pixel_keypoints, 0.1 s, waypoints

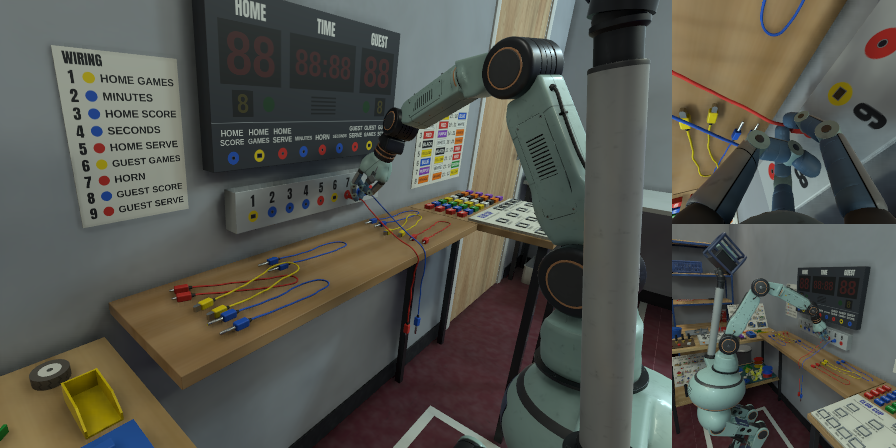R 70 -80 1124, -39 71 58, -62 -67 40, 14, tips 0 28 101, 8 3 147, -9 3 146. Base. Camera 1262, 5 -95 -32

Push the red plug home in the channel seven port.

R539410504523461506518453503t500500501i486496492m517499491 B500500500
